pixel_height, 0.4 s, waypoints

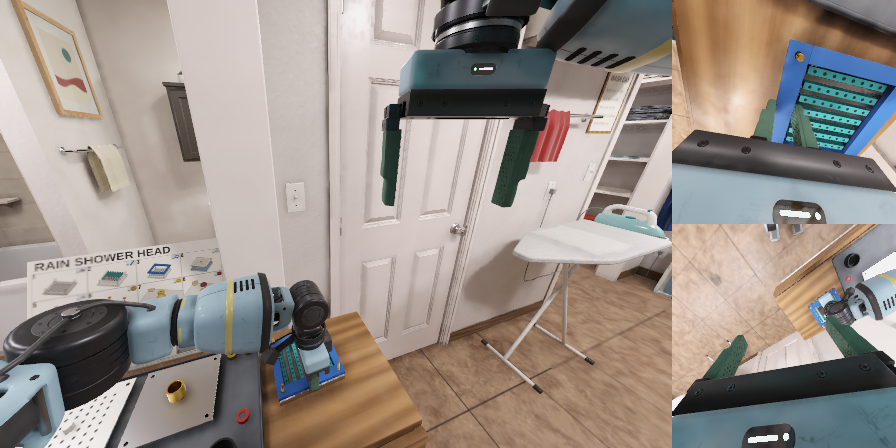R 117 57 234, 0 100 0, -100 0 3, 110. L -54 512 348, 1 100 -1, -39 1 92, 23. Base. Camera 544, 0 36 93, 100 0 0

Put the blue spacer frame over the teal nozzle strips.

L311377032500500500515
